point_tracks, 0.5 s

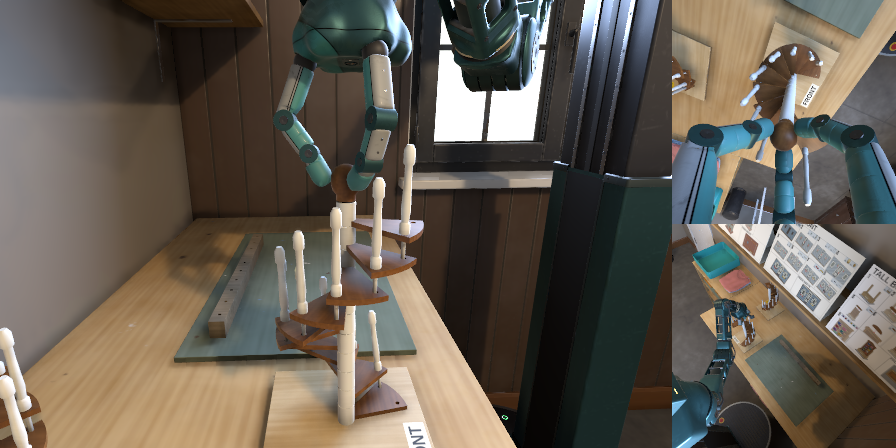R 9 -45 346, -4 99 16, 100 5 -7, 25, tips 0 -20 150, 18 10 150, -18 11 151. Base. Camera 337, -1 -96 -28
0: (351.6, 28.4, 0.326)
1: (320.4, 171.1, 0.347)
2: (370.4, 173.3, 0.344)
3: (0.000, -0.020, 0.150)
4: (0.018, 0.010, 0.150)
5: (-0.018, 0.011, 0.151)
base: (0.000, 0.000, 0.000)

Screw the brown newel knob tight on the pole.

0: (336.9, 28.6, 0.326)
1: (332.0, 173.3, 0.338)
2: (355.3, 171.5, 0.353)
3: (0.000, -0.005, 0.143)
4: (-0.004, -0.002, 0.138)
5: (0.004, -0.002, 0.138)
